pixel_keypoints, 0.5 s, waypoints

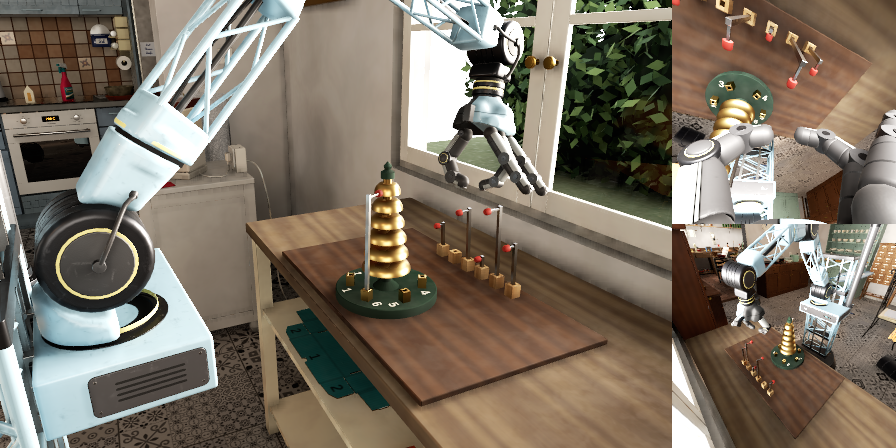R 272 -73 1025, -13 99 9, 70 15 -70, 25, tips 0 -25 158, 30 124 157, 0 23 160, -30 122 159. Base. Camera 529, -2 -94 -33

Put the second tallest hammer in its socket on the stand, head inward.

R661367509640453520655459513t500500500i500500500m500500500r500503497 B500500500
